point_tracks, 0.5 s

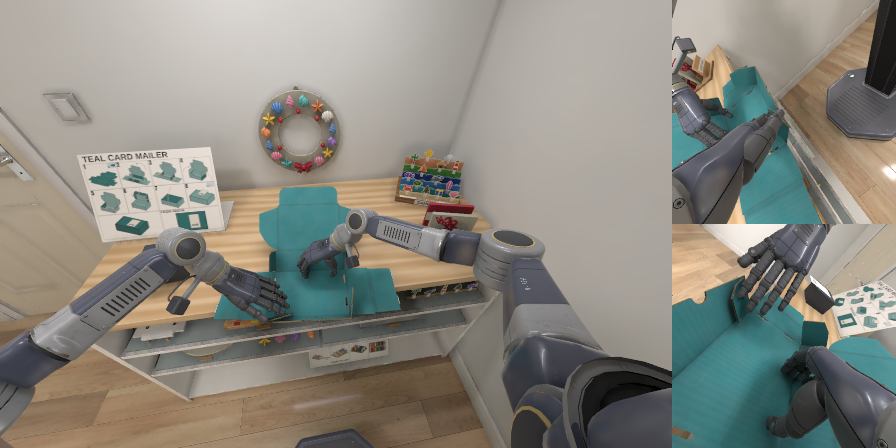R -51 154 716, -3 74 67, -100 -2 -1, 65, tips 13 7 124, 21 86 126, 4 87 125, -12 87 121, -27 89 109. L -235 219 589, -24 73 64, -97 -14 -21, 30, tips 55 -104 74, 27 -144 97, 4 -153 102, -17 -145 97, -40 -123 85. Base. Camera 1431, 0 -74 -67
0: (317.4, 246.8, 0.636)
1: (332.1, 273.3, 0.717)
2: (304.5, 272.8, 0.716)
3: (0.013, 0.007, 0.124)
4: (0.021, 0.086, 0.126)
5: (0.004, 0.087, 0.125)
6: (-0.012, 0.087, 0.121)
7: (-0.027, 0.089, 0.109)
10: (241.6, 282.5, 0.513)
11: (231.7, 309.0, 0.584)
12: (252.3, 310.2, 0.594)
13: (0.055, -0.104, 0.074)
14: (0.027, -0.144, 0.097)
15: (0.004, -0.153, 0.102)
16: (-0.017, -0.145, 0.097)
17: (-0.040, -0.123, 0.085)
base: (0.000, 0.000, 0.000)

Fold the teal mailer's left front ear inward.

0: (319.0, 249.5, 0.643)
1: (332.6, 275.8, 0.724)
2: (305.4, 274.9, 0.722)
3: (0.015, 0.007, 0.125)
6: (-0.012, 0.088, 0.122)
7: (-0.028, 0.090, 0.109)
10: (212.2, 274.8, 0.496)
11: (219.2, 305.3, 0.574)
12: (240.2, 301.9, 0.580)
14: (0.027, -0.143, 0.096)
